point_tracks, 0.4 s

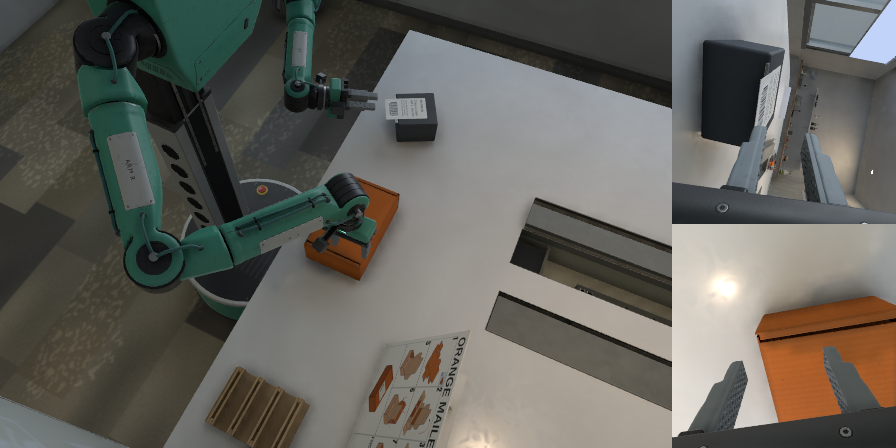R 33 52 1222, 6 51 86, -89 -37 28, 65. L 100 -339 1481, 99 6 9, 11 -50 -86, 30. Base. Camera 1218, -3 -51 -86
0: (347.1, 218.5, 1.119)
1: (366.1, 252.7, 1.210)
2: (332.9, 238.6, 1.234)
10: (328.0, 97.2, 1.470)
11: (372.7, 94.2, 1.460)
12: (369.6, 106.9, 1.503)
base: (0.000, 0.000, 0.000)

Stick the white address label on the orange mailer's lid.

0: (347.4, 218.4, 1.119)
1: (353.6, 247.1, 1.219)
2: (345.7, 243.8, 1.225)
10: (339.7, 104.9, 1.495)
11: (383.7, 101.9, 1.485)
12: (380.4, 114.2, 1.528)
